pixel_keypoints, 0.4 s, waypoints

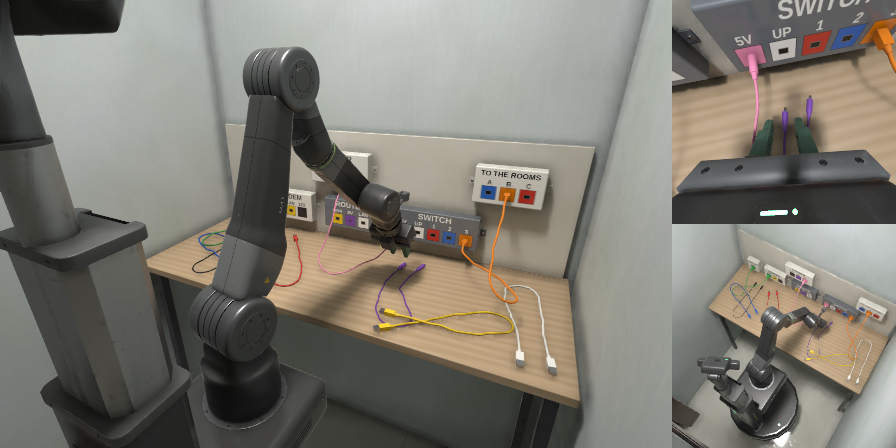R 179 75 1058, 33 56 76, 83 20 -51, 30. Base. Camera 555, -2 -92 -39

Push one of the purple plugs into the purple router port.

R557527527556553527572560530 B500500500
